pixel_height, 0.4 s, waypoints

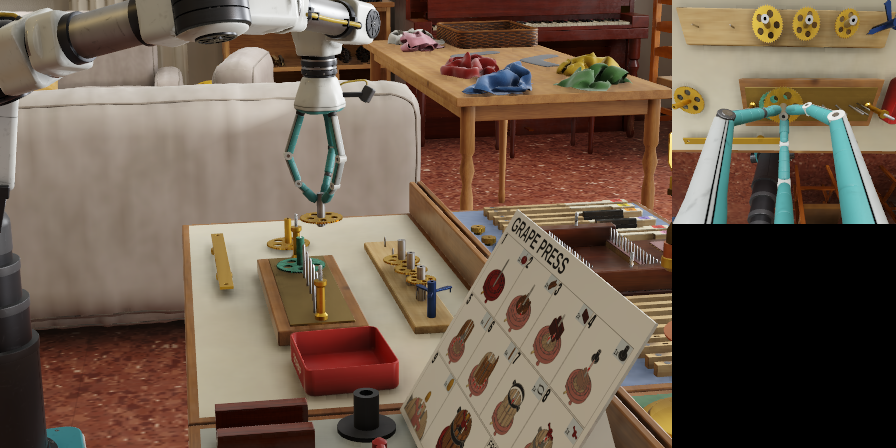R -32 447 1848, 0 100 -1, -36 -1 -93, 9, tips 0 -11 199, 9 5 199, -10 6 199. Camera 616, 0 26 97, 100 2 0

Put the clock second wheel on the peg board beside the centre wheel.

R387198131500500500491t500507498i493494496m507494497
